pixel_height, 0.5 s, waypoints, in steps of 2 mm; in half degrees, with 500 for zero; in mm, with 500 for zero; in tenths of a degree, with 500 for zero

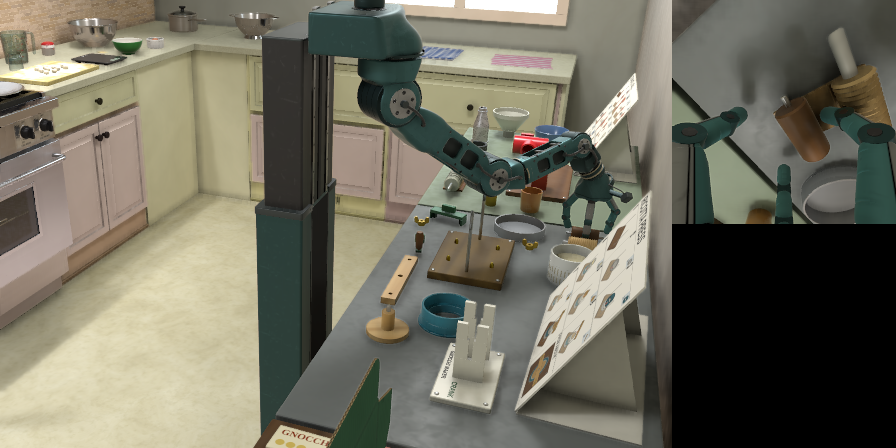R 666 767 1761, 0 100 0, -99 0 -15, 96, tips 0 -56 153, 48 28 153, -49 28 153. Base. Camera 1658, 1 40 92, 100 -2 0

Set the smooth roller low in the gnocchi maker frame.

R586229445500500500468t500521500i496497500m518489500 B500500500
